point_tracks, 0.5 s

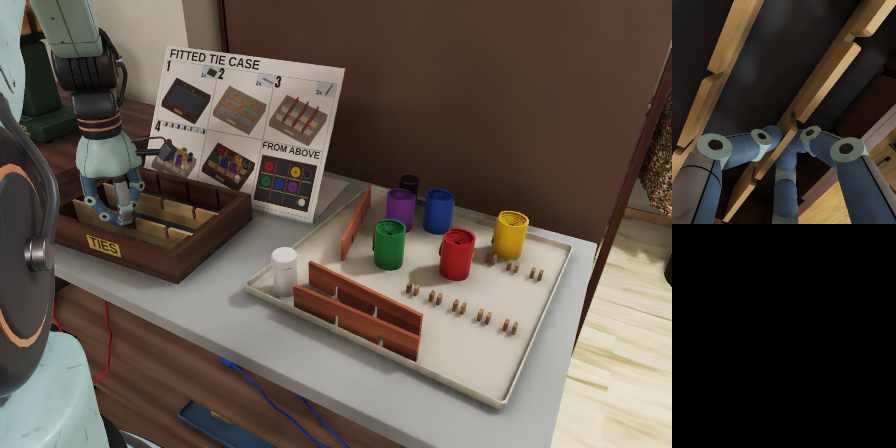R -352 -10 838, -2 85 52, -39 48 -79, 0, tips 0 -10 145, 5 5 144, -5 5 145. Base. Camera 488, 1 -85 -53
0: (105.7, 149.4, 0.775)
1: (125.9, 214.0, 0.846)
2: (117.2, 219.7, 0.830)
3: (0.000, -0.010, 0.145)
4: (0.005, 0.005, 0.144)
5: (-0.005, 0.005, 0.145)
base: (0.000, 0.000, 0.000)

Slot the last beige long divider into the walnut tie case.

0: (105.8, 149.6, 0.775)
1: (126.0, 214.2, 0.846)
2: (117.3, 219.9, 0.830)
3: (0.000, -0.011, 0.145)
4: (0.005, 0.006, 0.144)
